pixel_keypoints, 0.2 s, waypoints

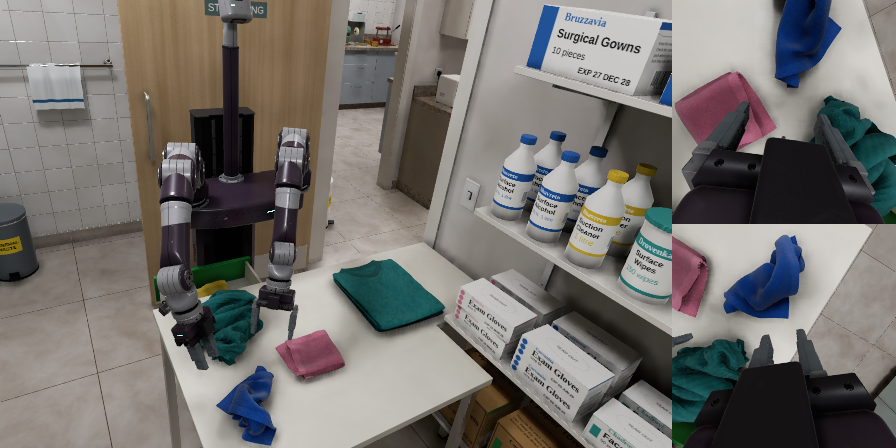R -314 327 1126, 22 90 38, -33 43 -84, 36. L -179 300 1293, -15 98 13, -99 -16 6, 94. Base. Camera 1815, 10 -87 -48

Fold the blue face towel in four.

R356644504381687514363722493 L441597501416653500456663500 B501500500
